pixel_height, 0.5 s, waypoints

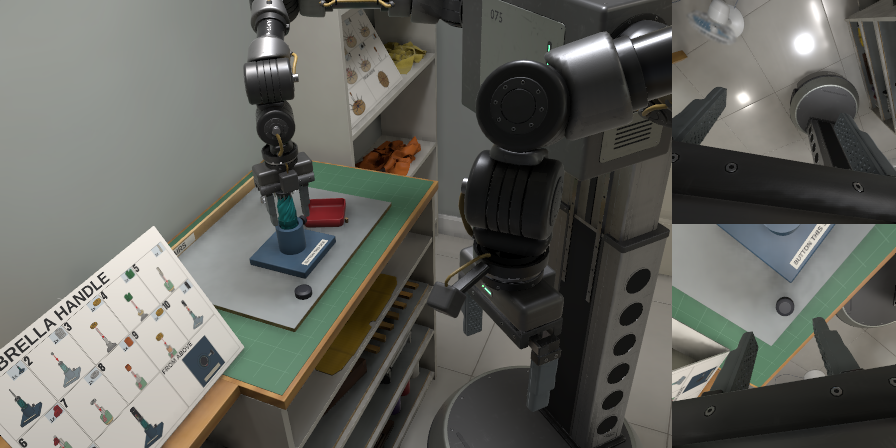R -163 703 1089, -1 100 0, 92 1 39, 57. L 130 521 488, 0 100 0, -38 0 93, 110. Base. Camera 902, -5 56 83, 100 10 0

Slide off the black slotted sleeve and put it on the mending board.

R275143315500491500500 L502357382 B500500500
